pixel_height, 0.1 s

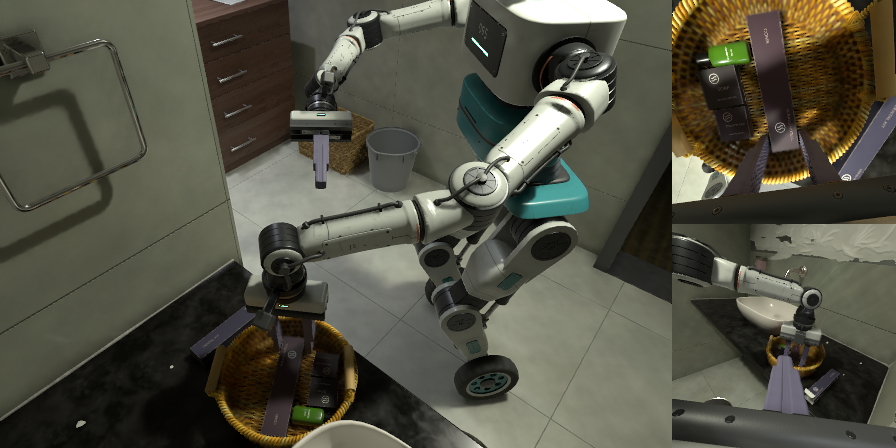R -30 526 723, 1 30 -95, -100 -2 -2, 0. L -80 724 485, 0 100 5, -99 0 13, 47. Camera 746, 0 66 75, 100 0 0

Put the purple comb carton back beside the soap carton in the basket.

R320180220500500500500 L292342022500500500499
